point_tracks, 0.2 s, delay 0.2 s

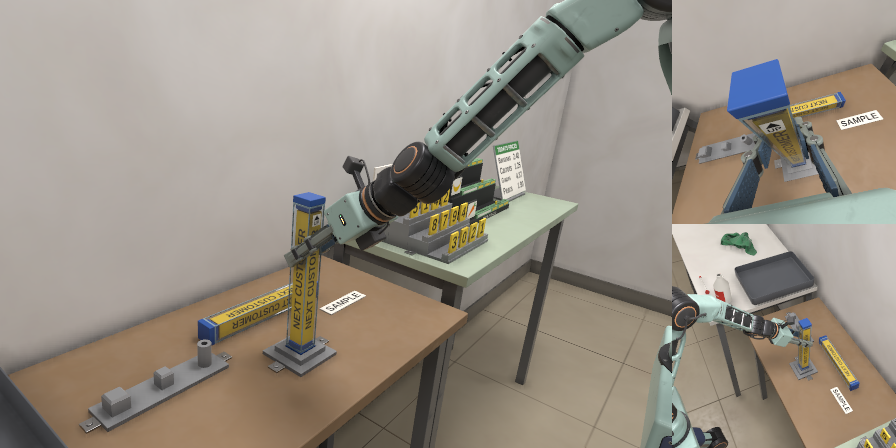R -54 51 853, -62 44 65, 64 -19 74, 37. Base. Camera 535, 7 -94 -32
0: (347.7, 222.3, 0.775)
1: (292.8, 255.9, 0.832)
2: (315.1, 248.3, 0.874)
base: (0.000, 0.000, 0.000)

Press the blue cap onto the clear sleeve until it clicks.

0: (347.8, 222.8, 0.773)
1: (294.8, 255.9, 0.834)
2: (313.2, 249.2, 0.869)
